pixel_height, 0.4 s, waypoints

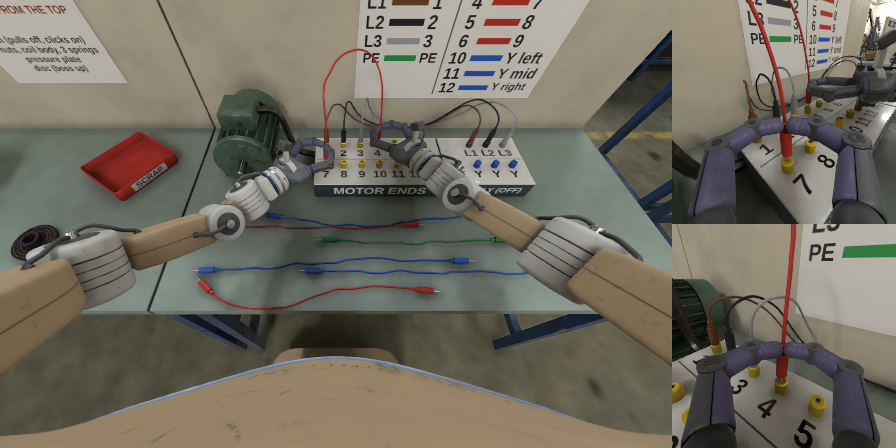R 112 450 589, -54 3 84, 84 0 54, 0, tips 0 -10 130, 0 7 131. L -23 444 512, 67 2 75, 75 1 -67, 2, tips 0 10 130, 0 -8 132. Base. Head 0 57. Camera 565, 0 84 54, 100 0 0

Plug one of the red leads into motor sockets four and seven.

R378128105500500500499t500507496i500487493 L325147110500500500498t500490493i500517488 B500500500
